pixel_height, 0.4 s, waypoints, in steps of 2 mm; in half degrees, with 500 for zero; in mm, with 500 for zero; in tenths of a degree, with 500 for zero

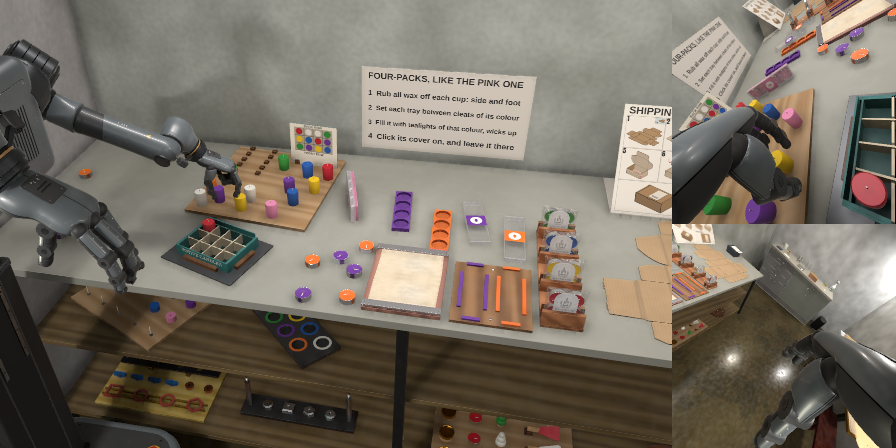R -324 506 635, 0 100 0, 98 0 -19, 96, tips 17 -13 122, 29 106 123, 6 107 125, -18 107 121. L -338 985 1536, 0 100 -2, -96 -1 -27, 26, tips 16 -18 124, 26 -75 125, 6 -44 73, -13 -40 65. Base. Camera 1883, -2 58 81, 100 3 0

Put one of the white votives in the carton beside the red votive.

R087261689 L247177444502479500500t500500500i500500500m500501502r500500500 B500500500
